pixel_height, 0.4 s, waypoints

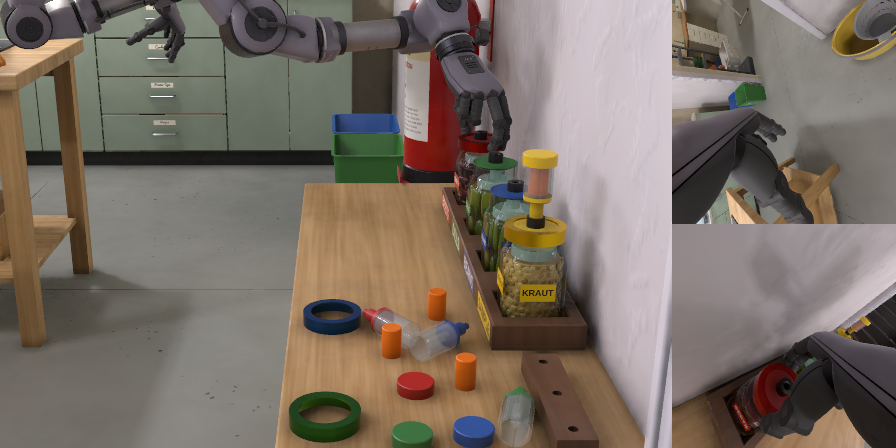R 238 369 1501, 0 100 0, 48 0 -88, 69, tips 17 5 125, 24 88 126, 5 88 126, -12 43 56, -28 40 51. L -429 327 2197, -65 73 19, -64 -39 -66, 96, tips 15 12 123, 26 -105 124, 5 -106 125, -16 -106 122, -40 -102 103. Base. Camera 507, 0 33 95, 100 0 0

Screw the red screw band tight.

R481128152500500500506t500496500i500504500m500504500r500500500l500500500 B500500500
